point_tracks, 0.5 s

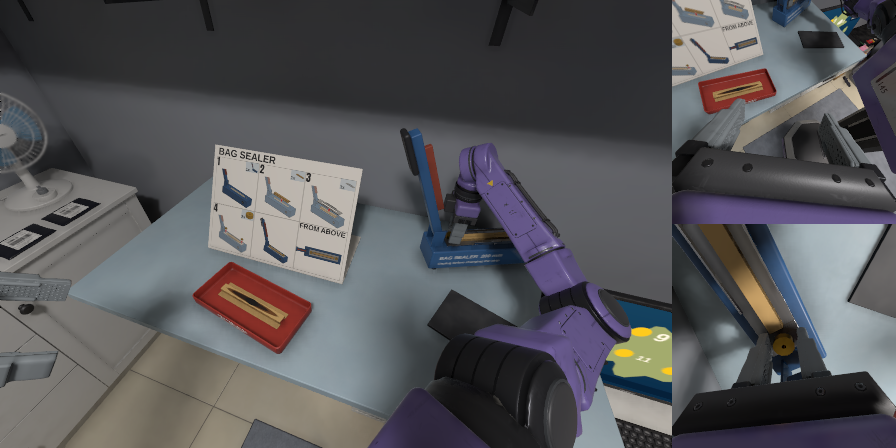R 315 26 758, 1 76 65, -23 64 -74, 33. L -315 108 311, 69 22 69, 50 54 -68, 94. Base. Camera 1452, 0 -76 -65
0: (466.5, 195.8, 0.680)
1: (452.7, 226.4, 0.778)
2: (454.2, 239.6, 0.738)
10: (-161.2, 324.6, 0.228)
11: (35.3, 368.7, 0.272)
12: (55.3, 286.2, 0.349)
base: (0.000, 0.000, 0.000)

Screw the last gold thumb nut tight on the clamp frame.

0: (465.2, 194.4, 0.684)
1: (442.6, 227.0, 0.776)
2: (461.9, 235.4, 0.750)
10: (-161.1, 324.5, 0.228)
11: (35.3, 368.6, 0.272)
12: (55.3, 286.2, 0.349)
